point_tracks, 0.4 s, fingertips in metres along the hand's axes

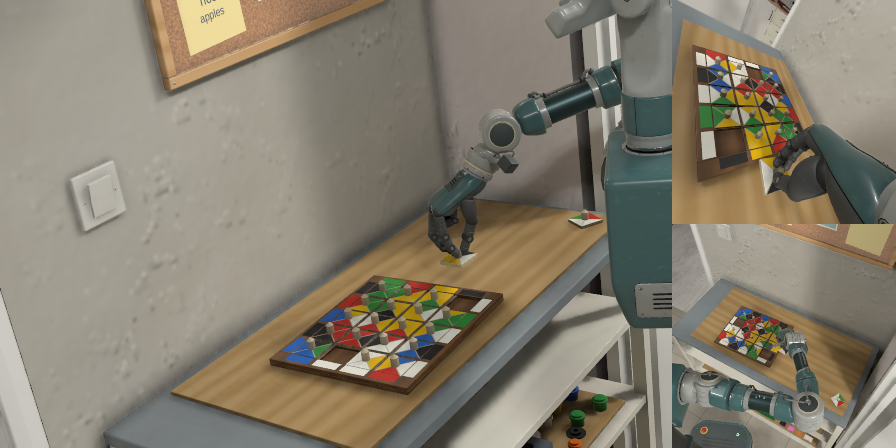R 219 42 1890, 16 92 37, -97 21 -8, 5, tips 15 36 124, 24 54 125, 7 58 125, -10 41 58, -22 41 52. Base. Camera 1691, -16 -92 -37
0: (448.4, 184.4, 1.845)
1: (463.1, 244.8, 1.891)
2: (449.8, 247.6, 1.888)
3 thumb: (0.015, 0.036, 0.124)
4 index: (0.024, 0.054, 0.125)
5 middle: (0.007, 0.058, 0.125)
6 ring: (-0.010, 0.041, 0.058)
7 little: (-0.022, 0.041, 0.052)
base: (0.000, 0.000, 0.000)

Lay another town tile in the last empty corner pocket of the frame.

0: (448.8, 210.2, 1.774)
1: (463.0, 272.4, 1.820)
2: (452.3, 275.4, 1.816)
3 thumb: (0.016, 0.043, 0.122)
4 index: (0.023, 0.050, 0.124)
5 middle: (0.006, 0.054, 0.124)
6 ring: (-0.010, 0.041, 0.057)
7 little: (-0.021, 0.041, 0.052)
